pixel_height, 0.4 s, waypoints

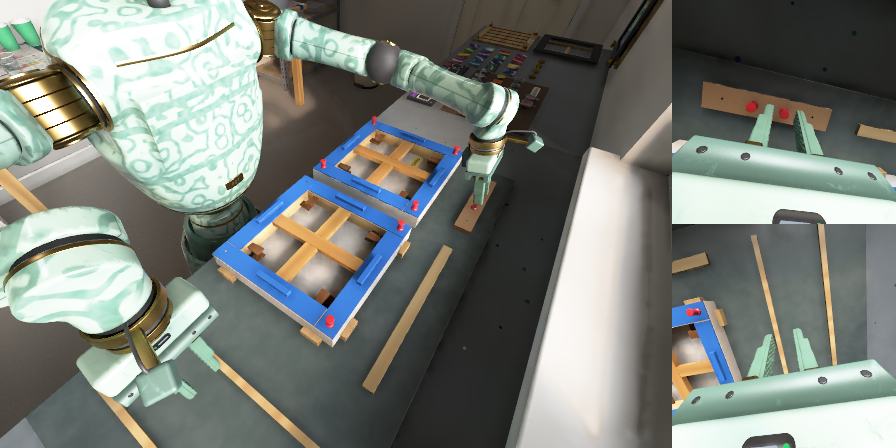R -166 402 101, 17 98 -13, -56 -2 -83, 27. L 348 490 517, 22 96 -15, -57 1 -82, 29. Base. Camera 562, 1 76 65, 100 -1 0

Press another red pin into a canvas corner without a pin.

R197373159 L478198059 B500500500
